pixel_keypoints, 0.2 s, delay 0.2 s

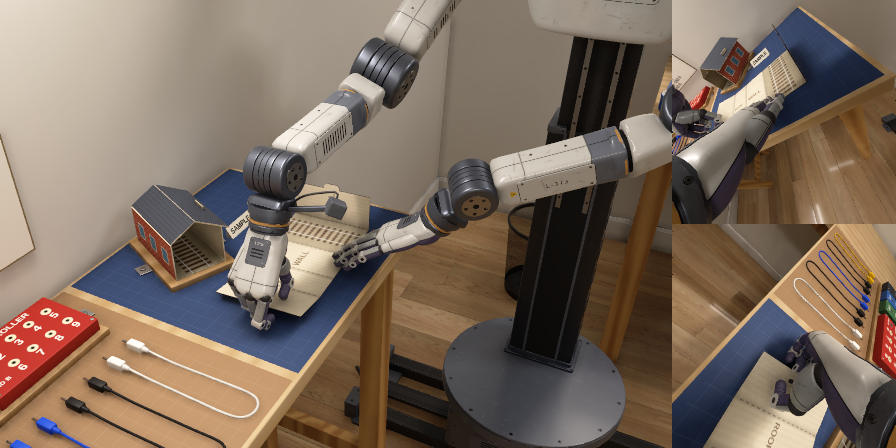R -92 134 1043, 12 68 73, -39 70 -60, 17, tips 17 24 106, 17 69 108, 6 44 74, -10 40 66, -21 40 59. L 107 86 1147, -1 84 54, 95 18 -26, 31, tips 56 -104 74, 27 -145 95, 4 -155 100, -18 -145 97, -40 -123 85. Base. Camera 1533, -1 -84 -55

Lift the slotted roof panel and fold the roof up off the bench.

R428551510449607511437638509t500500500i500501500m500500500r500500500l499500500 L563499508575589506556585504t500501501i500500500m498530524r500500500l500500501 B500500500
